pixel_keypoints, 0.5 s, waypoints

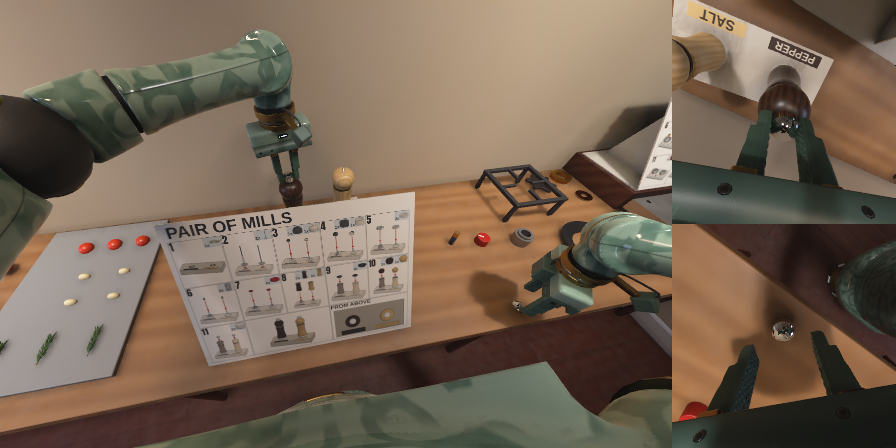R 412 157 499, 0 63 78, -51 66 -54, 50. L -106 -109 523, 0 63 78, -91 32 -26, 24. Base. Head -9 51. Camera 545, 0 -63 -77

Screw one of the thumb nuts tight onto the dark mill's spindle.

R737568499 L441349502448424519455429483 B500500500 E500500
